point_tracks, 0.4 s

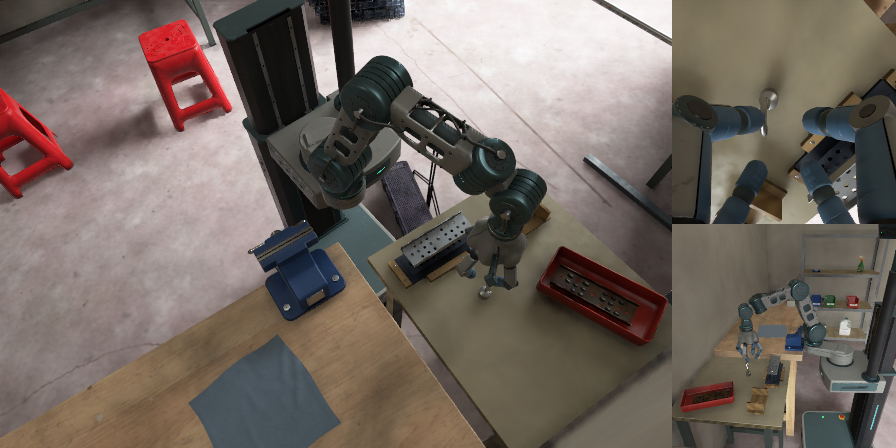R 320 89 945, 9 51 86, -42 -76 50, 52, tips 0 -36 157, 35 0 156, 0 35 156, -35 0 156. Base. Camera 1874, -10 -52 -85
0: (497.5, 237.6, 0.842)
1: (495.1, 278.4, 0.927)
2: (475.2, 251.2, 0.963)
3: (0.000, -0.036, 0.157)
4: (0.035, 0.000, 0.156)
5: (0.000, 0.035, 0.156)
6: (-0.035, 0.000, 0.156)
base: (0.000, 0.000, 0.000)

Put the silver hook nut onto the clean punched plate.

0: (507.7, 242.9, 0.836)
1: (506.9, 283.6, 0.920)
2: (482.4, 256.7, 0.956)
3: (0.000, -0.037, 0.158)
4: (0.037, 0.000, 0.158)
5: (0.000, 0.037, 0.158)
6: (-0.037, 0.000, 0.158)
